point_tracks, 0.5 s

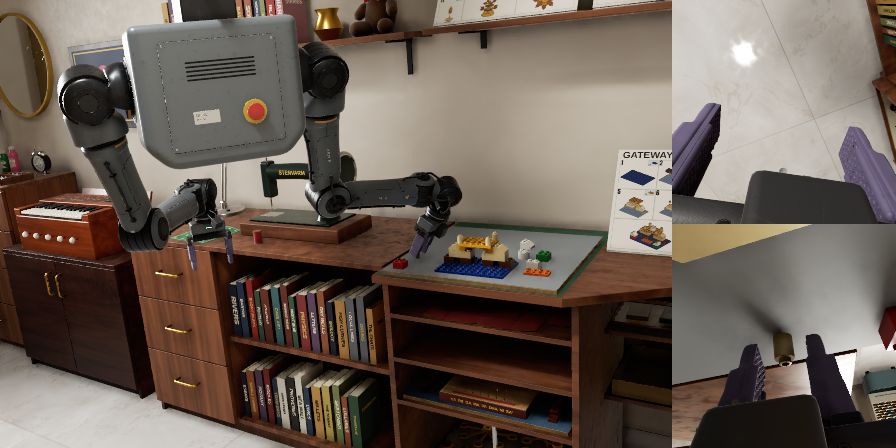R 242 75 1927, -31 79 53, -62 25 -74, 34. L -355 109 1894, 9 96 25, 93 -17 33, 94. Base. Camera 1367, -9 -96 -25
0: (433.9, 216.0, 1.863)
1: (422.7, 246.1, 1.947)
2: (412.9, 251.2, 1.907)
10: (205.5, 220.6, 1.865)
11: (230.9, 257.1, 1.913)
12: (191.7, 264.7, 1.876)
base: (0.000, 0.000, 0.000)

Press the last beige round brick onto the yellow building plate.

0: (426.2, 202.1, 1.869)
1: (421.4, 236.3, 1.942)
2: (411.5, 241.3, 1.902)
10: (205.6, 220.6, 1.865)
11: (231.0, 257.1, 1.913)
12: (191.7, 264.7, 1.876)
